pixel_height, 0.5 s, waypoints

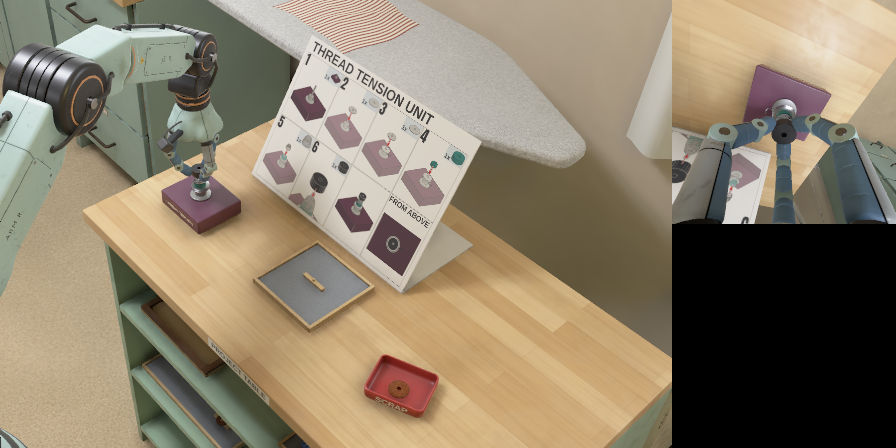R -201 1039 1258, 1 100 0, -55 0 84, 22, tips 0 -19 146, 17 9 146, -16 9 146. Camera 1136, 3 68 73, 100 -5 0

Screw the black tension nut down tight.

R198168096501619501485t500510496i488493494m512494494
